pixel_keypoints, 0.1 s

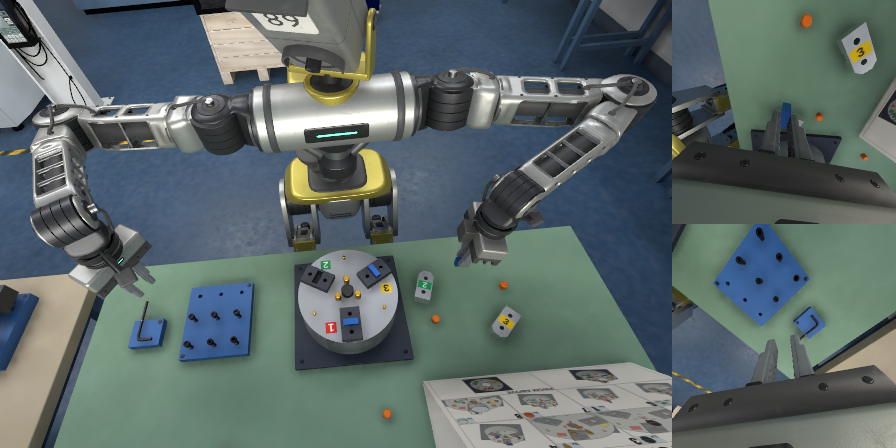R -372 117 652, 5 58 81, -44 74 -50, 20. L 270 72 716, -9 57 82, -7 81 -58, 11. Base. Camera 757, -6 -58 -81

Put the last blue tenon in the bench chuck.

R269541501314576501299602501 L629504465607562471604550463 B500500500
